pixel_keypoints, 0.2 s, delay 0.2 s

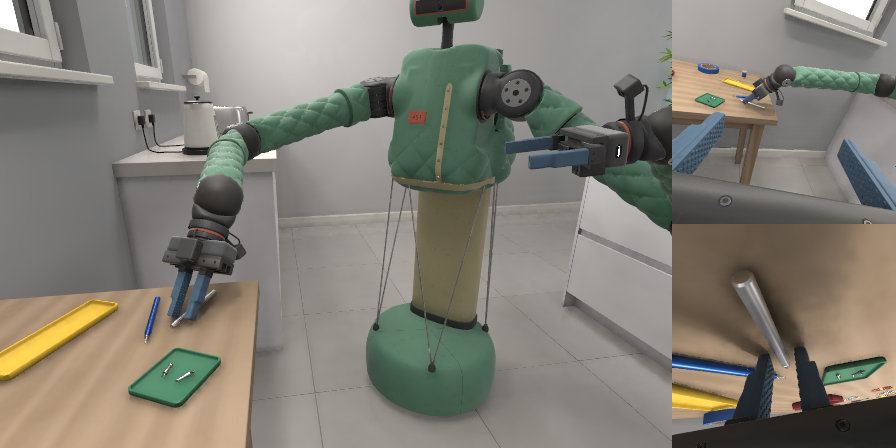R -252 144 631, -18 92 -35, 96 8 -27, 22. L 298 -111 604, -98 10 17, 12 -35 93, 110. Camera 348, -1 -95 -31

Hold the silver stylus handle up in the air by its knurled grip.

R369528500339626498356631501 L768379500673384500701406500
